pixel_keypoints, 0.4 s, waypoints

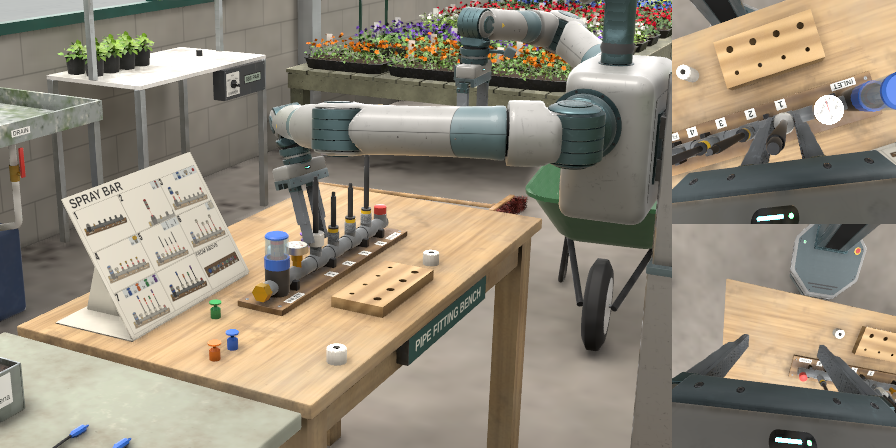R 327 -224 2555, 0 95 31, -44 27 -86, 128. L -46 25 2336, 22 97 13, -62 24 -75, 37. Base. Camera 842, 0 -95 -31

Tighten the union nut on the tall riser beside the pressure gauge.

R635287500643352500623370500 L481436506468516511489518490 B500500500
